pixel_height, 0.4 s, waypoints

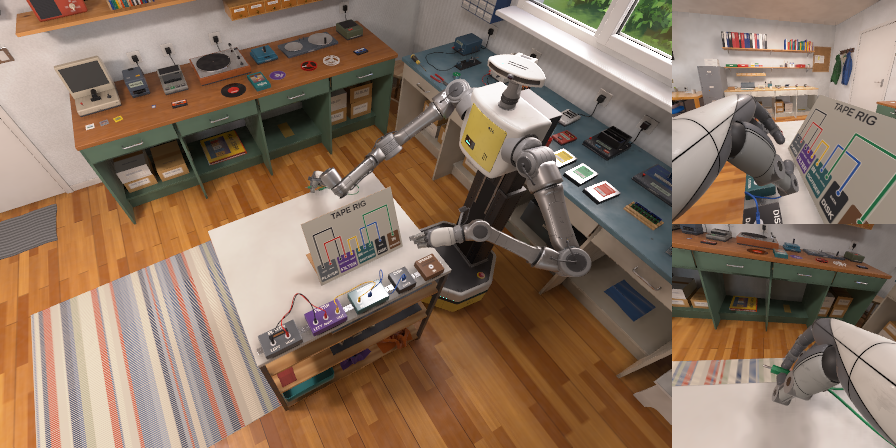R -146 1373 1284, -41 91 -3, -6 0 100, 0, tips 19 44 122, 19 67 124, 7 47 70, -11 44 62. L 287 1156 822, -58 71 40, 79 37 49, 14, tips 16 -29 122, 17 -73 124, 7 -47 80, -11 -44 71. Base. Camera 1408, -1 79 61, 100 2 0

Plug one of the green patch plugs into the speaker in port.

R311187042500500500500t500506498i500494497m500500498r500501499 L414236252500500500500t500500500i500500500m500500499r500500500 B500500500
